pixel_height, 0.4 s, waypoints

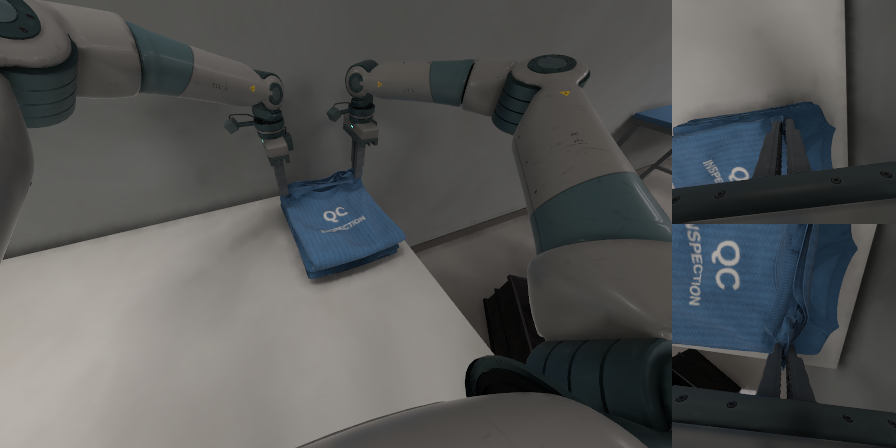R 66 405 618, 0 100 -1, -37 1 93, 8. L -155 405 530, 0 100 0, -37 0 93, 7. Base. Head -17 46. Camera 541, 0 72 69, 100 0 0

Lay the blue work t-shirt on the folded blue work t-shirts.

R352176103501500500498 L283193102501500500499 B500500500
